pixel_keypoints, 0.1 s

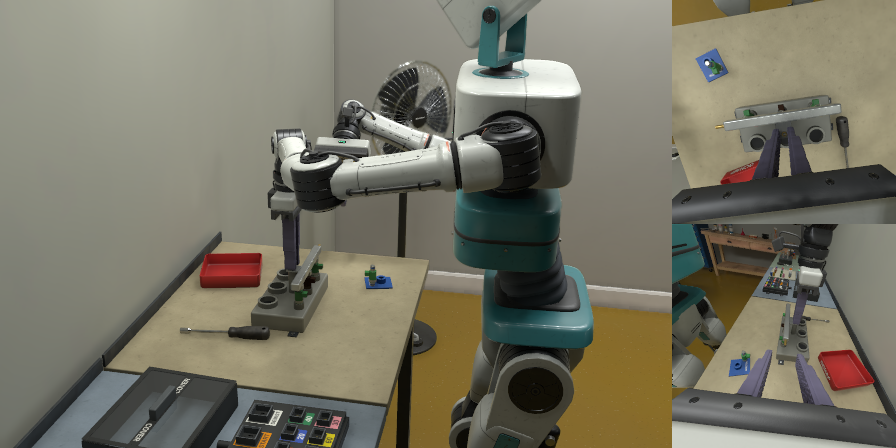R -10 -59 1869, -19 83 -53, -97 -8 21, 44. L -94 79 1703, 0 93 38, -22 37 -90, 14. Base. Camera 1588, 0 -93 -37

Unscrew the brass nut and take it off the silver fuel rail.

L454476500450558502461550498
